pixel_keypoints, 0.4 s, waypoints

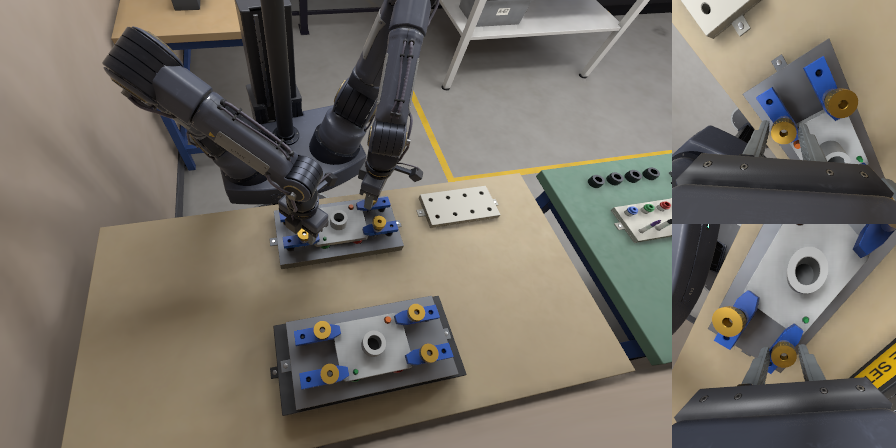R -80 24 828, -6 50 86, 80 55 -26, 41. L 97 -71 894, -5 50 87, -42 78 -47, 41. Base. Camera 833, 6 -50 -87

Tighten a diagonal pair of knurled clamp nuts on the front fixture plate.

R466474500455515486479511515 L542418500539473501530447499 B500500500
